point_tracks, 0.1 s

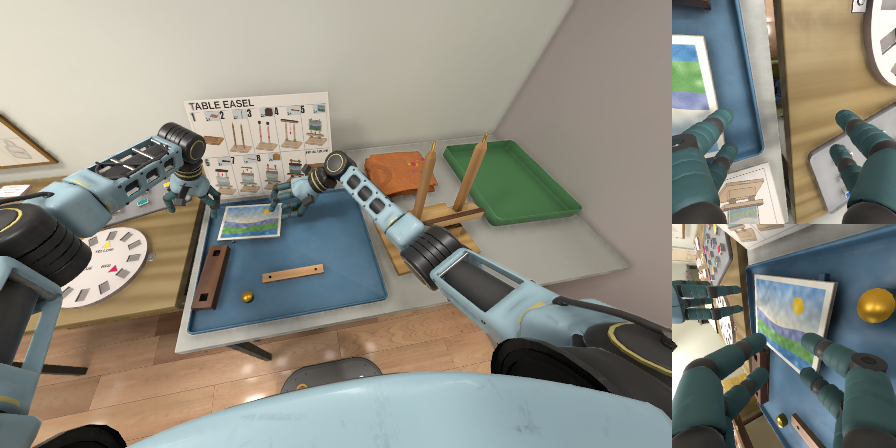R -166 -49 655, -81 43 40, 56 39 73, 30, tips 19 -23 131, 19 23 131, -19 23 131, -19 -23 131. L -410 -49 653, -34 58 74, -94 -14 -32, 89, tips 18 53 131, 19 -53 131, -19 -53 131, -19 53 131. Base. Camera 576, 0 -59 -81
0: (309.7, 185.9, 0.607)
1: (271.7, 202.2, 0.637)
2: (284.4, 209.8, 0.673)
3: (0.019, -0.023, 0.131)
4: (0.019, 0.023, 0.131)
5: (-0.019, 0.023, 0.131)
6: (-0.019, -0.023, 0.131)
10: (188.5, 176.0, 0.564)
11: (172.4, 202.9, 0.635)
12: (215.2, 209.0, 0.671)
13: (0.018, 0.053, 0.131)
14: (0.019, -0.053, 0.131)
15: (-0.019, -0.053, 0.131)
16: (-0.019, 0.053, 0.131)
base: (0.000, 0.000, 0.000)

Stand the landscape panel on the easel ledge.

0: (310.0, 188.7, 0.614)
1: (272.4, 204.7, 0.644)
2: (284.9, 212.0, 0.680)
3: (0.019, -0.022, 0.131)
10: (189.8, 178.3, 0.569)
11: (173.8, 204.8, 0.641)
12: (216.0, 210.8, 0.676)
